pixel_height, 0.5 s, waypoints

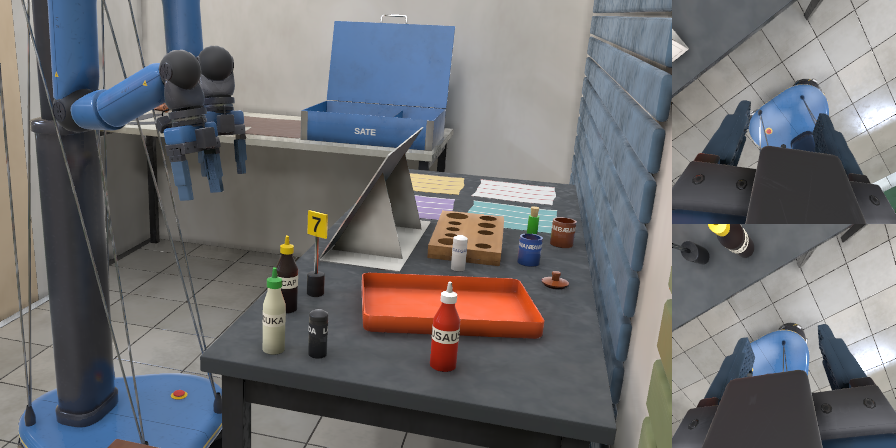R -242 342 1312, 18 98 -12, -55 0 -84, 71. L -228 343 1498, 10 98 -18, -87 0 -49, 70. Base. Camera 568, 1 29 96, 100 -4 0

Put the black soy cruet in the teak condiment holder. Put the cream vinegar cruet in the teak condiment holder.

R200189226 L223168225 B586428501
